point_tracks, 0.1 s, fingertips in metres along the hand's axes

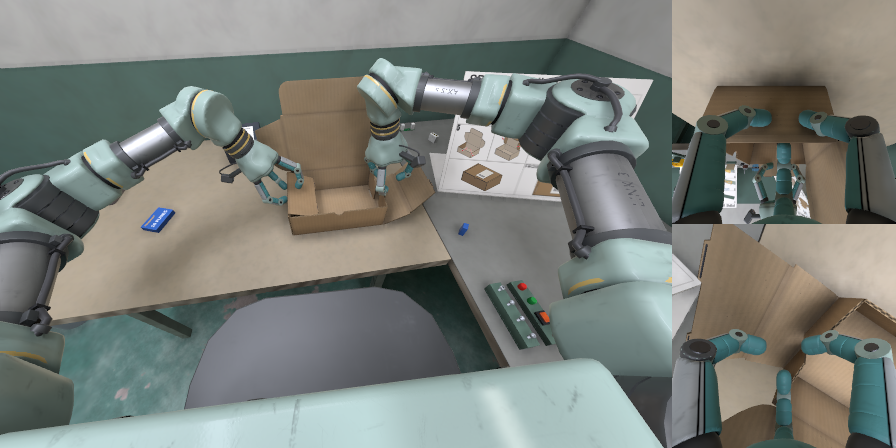R 136 -109 606, 21 57 80, -96 25 8, 43, tips 0 -30 133, 26 14 133, -26 15 133. L -121 -86 593, 48 48 73, -56 -48 68, 38, tips 0 27 142, 23 -11 141, -24 -14 141. Base. Head -6 52. Camera 482, 0 -61 -79
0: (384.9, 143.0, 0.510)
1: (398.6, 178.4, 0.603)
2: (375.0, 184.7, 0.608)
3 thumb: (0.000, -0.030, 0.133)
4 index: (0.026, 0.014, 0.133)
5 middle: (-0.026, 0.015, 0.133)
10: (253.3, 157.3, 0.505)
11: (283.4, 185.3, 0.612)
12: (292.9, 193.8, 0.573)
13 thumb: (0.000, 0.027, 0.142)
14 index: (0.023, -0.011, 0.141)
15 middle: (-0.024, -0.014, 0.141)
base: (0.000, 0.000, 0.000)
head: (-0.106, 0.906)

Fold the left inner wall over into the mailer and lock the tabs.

0: (384.3, 144.5, 0.514)
1: (399.0, 179.2, 0.606)
2: (374.4, 186.0, 0.611)
4 index: (0.028, 0.016, 0.134)
5 middle: (-0.027, 0.016, 0.134)
10: (259.9, 161.3, 0.515)
11: (285.7, 190.2, 0.622)
12: (293.8, 197.7, 0.591)
13 thumb: (0.000, 0.027, 0.140)
14 index: (0.018, -0.011, 0.138)
15 middle: (-0.018, -0.011, 0.137)
